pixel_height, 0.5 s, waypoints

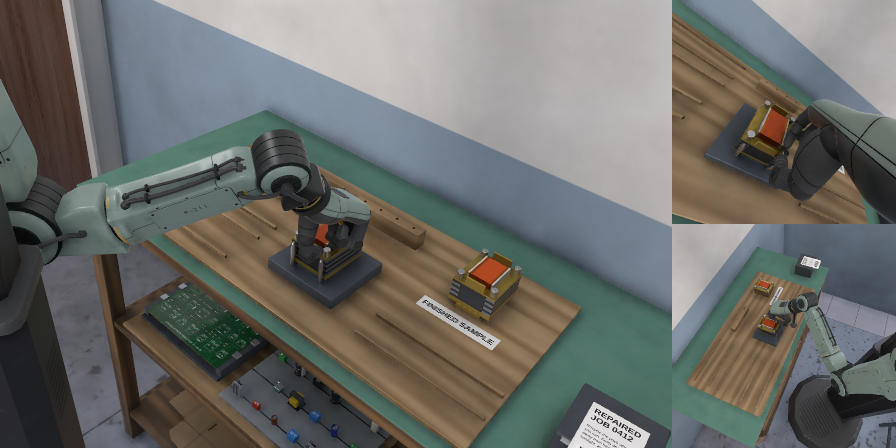R 43 655 802, 0 100 0, 73 0 68, 6, tips 25 38 129, 24 73 131, 8 54 76, -13 52 68. Base. Camera 744, 5 59 80, 100 -9 0

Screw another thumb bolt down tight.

R327255087500500500499t500500500i500499500m500500500r500500500 B500500500
